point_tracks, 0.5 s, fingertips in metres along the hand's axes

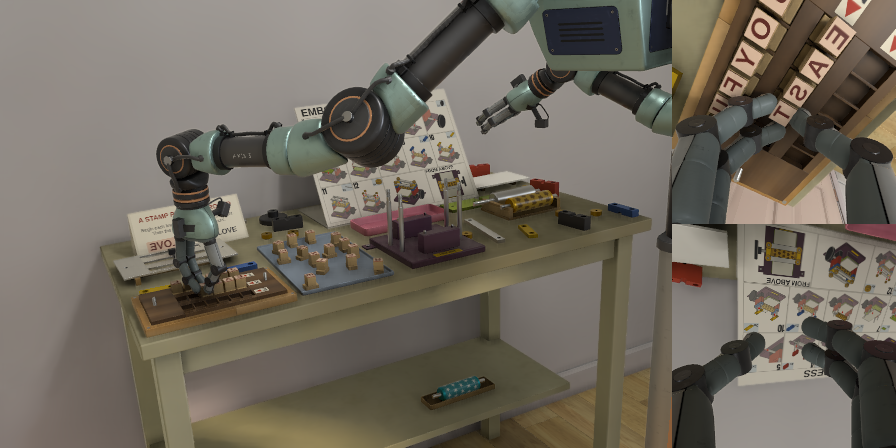R 357 -233 1576, -52 41 75, -72 24 -64, 29, tips 0 -24 146, 12 22 147, -12 22 147. L -232 104 1187, 5 93 35, 81 17 -57, 5, tips 0 13 145, 12 -13 147, -12 -6 144. Base. Camera 479, -7 -95 -30
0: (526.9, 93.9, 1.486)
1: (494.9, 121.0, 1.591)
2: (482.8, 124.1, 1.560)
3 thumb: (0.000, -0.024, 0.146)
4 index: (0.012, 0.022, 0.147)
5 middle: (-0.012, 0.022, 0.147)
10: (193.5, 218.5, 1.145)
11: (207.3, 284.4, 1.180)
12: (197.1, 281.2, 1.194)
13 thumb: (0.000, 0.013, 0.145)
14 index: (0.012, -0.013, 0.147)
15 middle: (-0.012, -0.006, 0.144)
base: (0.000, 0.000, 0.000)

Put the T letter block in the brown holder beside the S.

0: (527.0, 93.8, 1.486)
1: (495.0, 120.9, 1.591)
2: (482.8, 124.0, 1.560)
10: (193.1, 217.8, 1.143)
11: (206.7, 283.8, 1.179)
12: (197.0, 280.7, 1.192)
13 thumb: (0.000, 0.014, 0.145)
14 index: (0.012, -0.014, 0.147)
15 middle: (-0.012, -0.007, 0.144)
